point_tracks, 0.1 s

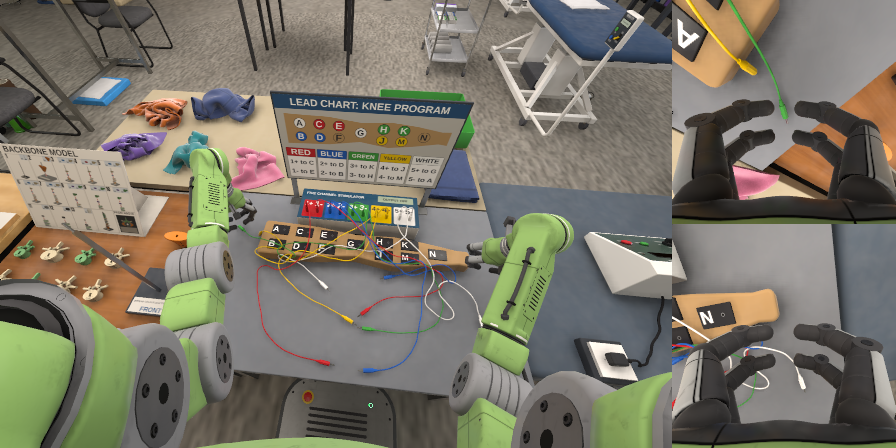R 412 109 748, 7 35 93, 96 23 -16, 19, tips 18 -18 131, 18 18 131, -18 18 130, -18 -18 131. L -319 -4 879, 0 57 82, -84 45 -32, 19, tips 18 18 131, 18 -18 130, -18 -17 130, -18 17 130. Base. Camera 1544, 0 -57 -82
0: (505.1, 251.0, 0.636)
1: (475.5, 260.1, 0.751)
2: (490.3, 263.8, 0.745)
3: (0.018, -0.018, 0.131)
4: (0.018, 0.018, 0.131)
5: (-0.018, 0.018, 0.130)
6: (-0.018, -0.018, 0.131)
10: (225.8, 197.9, 0.781)
11: (232.2, 224.4, 0.873)
12: (243.5, 219.1, 0.886)
13: (0.018, 0.018, 0.131)
14: (0.018, -0.018, 0.130)
15: (-0.018, -0.017, 0.130)
16: (-0.018, 0.017, 0.130)
base: (0.000, 0.000, 0.000)

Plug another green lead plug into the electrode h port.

0: (505.0, 250.9, 0.636)
1: (475.5, 260.1, 0.751)
2: (490.1, 263.7, 0.745)
5: (-0.018, 0.018, 0.131)
6: (-0.018, -0.018, 0.130)
10: (226.2, 198.3, 0.783)
11: (232.5, 224.8, 0.874)
12: (243.8, 219.3, 0.887)
15: (-0.018, -0.018, 0.130)
16: (-0.018, 0.018, 0.130)
